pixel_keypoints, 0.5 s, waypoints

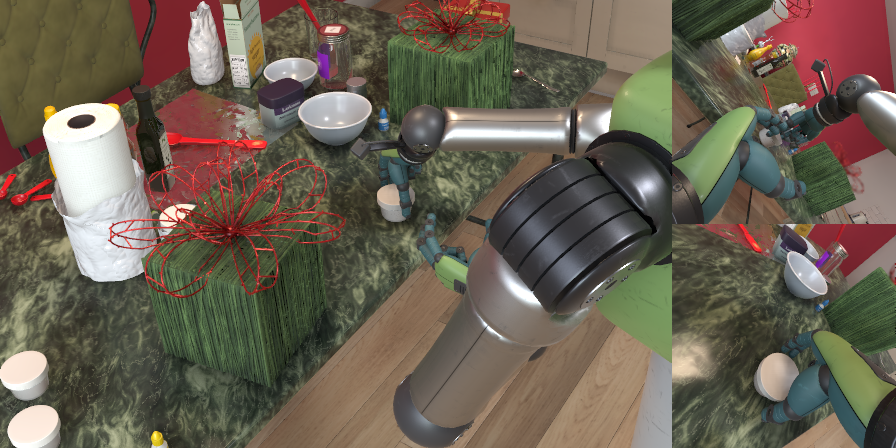R 109 -52 1541, 6 79 61, -26 -58 78, 85, tips 15 -3 124, 23 97 126, 6 97 126, -10 41 65, -22 40 58. L 203 1 1401, 14 -79 60, 98 4 -17, 80, tips 15 0 124, 23 -94 125, 6 -94 125, -10 -40 66, -21 -39 60. Camera 932, -6 -80 -60

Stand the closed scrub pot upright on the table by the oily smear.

R558349487569458489551413487t500499500i500501500m500501500r500500502l501499502 L618591500655502500591498500t500500500i500499500m500499500r500500499l501500499
